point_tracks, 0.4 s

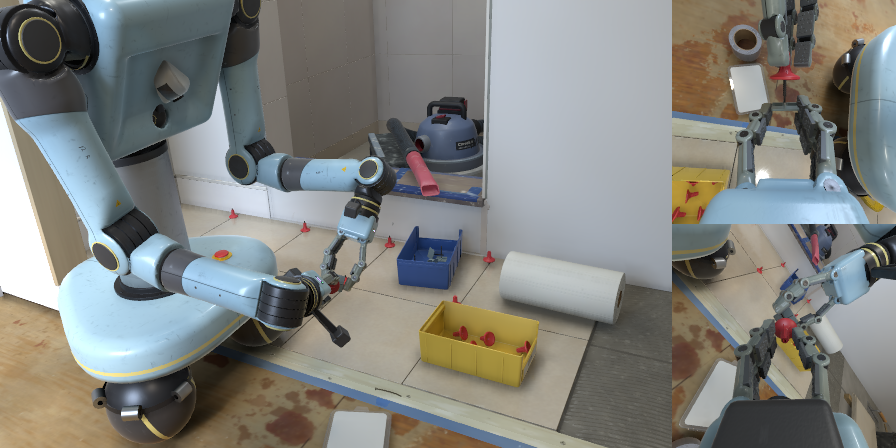R -18 116 1134, 27 -1 96, 67 -72 -20, 23. L 2 116 1195, -34 93 -15, -91 -29 29, 32. Camera 888, -7 -91 -40
0: (305.0, 293.3, 1.019)
1: (317.8, 293.3, 1.138)
2: (333.1, 277.2, 1.130)
10: (356.8, 225.3, 1.213)
11: (324.2, 277.8, 1.203)
12: (348.1, 286.2, 1.187)

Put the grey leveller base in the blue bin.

0: (305.6, 293.2, 1.018)
1: (315.0, 283.8, 1.139)
2: (337.0, 286.5, 1.127)
10: (356.7, 225.4, 1.213)
11: (326.8, 278.9, 1.201)
12: (345.3, 285.3, 1.189)
